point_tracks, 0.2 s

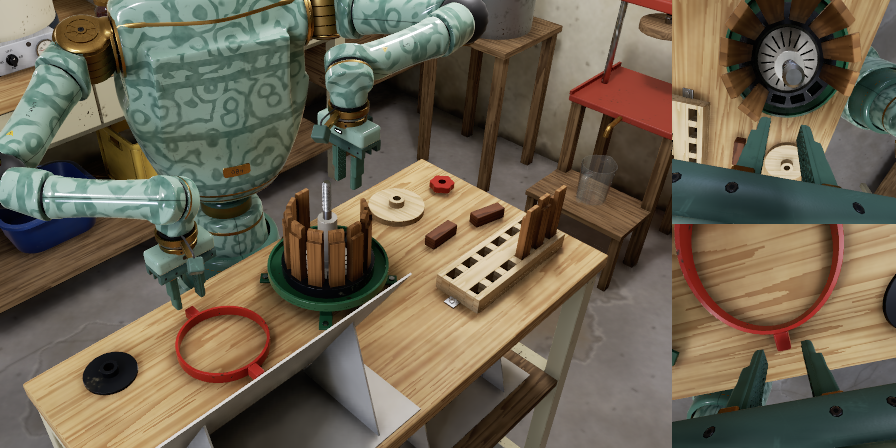R -262 127 1244, 1 79 61, -73 42 -54, 38. L 22 -84 1266, 0 79 62, -69 -44 57, 30. Base. Camera 921, -1 -79 -61
0: (177.4, 242.1, 1.170)
1: (200.8, 286.8, 1.259)
2: (173.4, 302.4, 1.228)
10: (347.5, 117.9, 1.192)
11: (337.5, 170.8, 1.280)
12: (356.9, 182.1, 1.252)
base: (0.000, 0.000, 0.000)

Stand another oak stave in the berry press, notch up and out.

0: (177.4, 242.1, 1.170)
1: (200.8, 286.9, 1.259)
2: (173.3, 302.4, 1.228)
10: (383.3, 119.6, 1.190)
11: (371.2, 172.4, 1.278)
12: (391.3, 183.7, 1.250)
